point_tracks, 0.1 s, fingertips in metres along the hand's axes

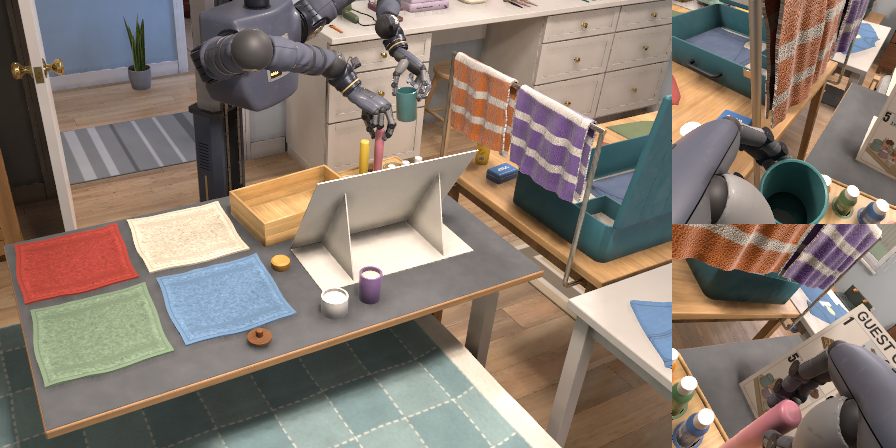R 117 -238 1889, 14 88 46, 89 9 -45, 17, tips 15 29 124, 24 60 125, 6 62 125, -10 43 56, -22 42 51. L 205 -373 2040, -23 97 -11, -96 -20 17, 53, tips 15 -11 124, 24 -78 126, 6 -80 125, -10 -43 56, -22 -42 50. Base. Camera 1004, 3 -85 -53
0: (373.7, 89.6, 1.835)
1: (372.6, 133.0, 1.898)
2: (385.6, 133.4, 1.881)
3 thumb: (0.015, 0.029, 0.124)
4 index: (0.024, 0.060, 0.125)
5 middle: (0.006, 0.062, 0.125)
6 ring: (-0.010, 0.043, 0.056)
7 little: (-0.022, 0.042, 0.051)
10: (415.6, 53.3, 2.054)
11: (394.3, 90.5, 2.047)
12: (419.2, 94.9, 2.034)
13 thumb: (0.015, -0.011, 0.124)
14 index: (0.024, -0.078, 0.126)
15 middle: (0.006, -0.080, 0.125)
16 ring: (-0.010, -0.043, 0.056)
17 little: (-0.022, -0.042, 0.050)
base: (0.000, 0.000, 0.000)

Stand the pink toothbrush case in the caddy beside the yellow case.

0: (373.6, 91.1, 1.837)
1: (375.2, 134.5, 1.897)
2: (382.9, 134.7, 1.887)
3 thumb: (0.016, 0.045, 0.119)
4 index: (0.023, 0.053, 0.123)
5 middle: (0.006, 0.054, 0.122)
6 ring: (-0.011, 0.043, 0.055)
7 little: (-0.021, 0.042, 0.051)
10: (415.6, 53.1, 2.054)
11: (396.8, 90.8, 2.045)
12: (416.6, 94.3, 2.035)
13 thumb: (0.016, -0.038, 0.119)
14 index: (0.022, -0.063, 0.123)
15 middle: (0.006, -0.067, 0.122)
16 ring: (-0.010, -0.043, 0.055)
17 little: (-0.021, -0.041, 0.051)
